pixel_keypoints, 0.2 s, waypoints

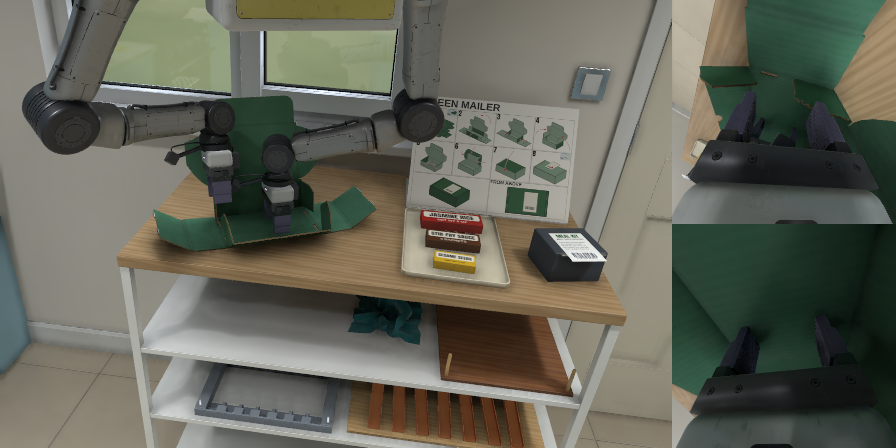R -143 -9 1341, -6 88 48, -36 -47 81, 70. L -266 -68 1265, 2 96 29, -37 -26 89, 63. Base. Camera 659, 6 -88 -48

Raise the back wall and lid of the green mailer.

R443420495446496508440482484 L379387501381459502387471497 B500500500
